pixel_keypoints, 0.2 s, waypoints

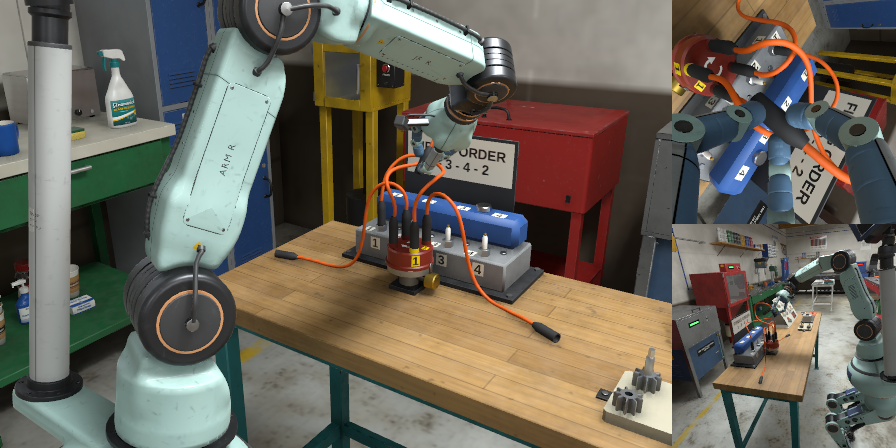R 164 -123 1168, -23 39 89, 33 -83 45, 20, tips 0 -24 146, 13 3 147, -15 4 148. Base. Camera 1392, -2 -93 -36

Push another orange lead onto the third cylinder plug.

R638358520609412524608395516t500500500i485499493m517497492
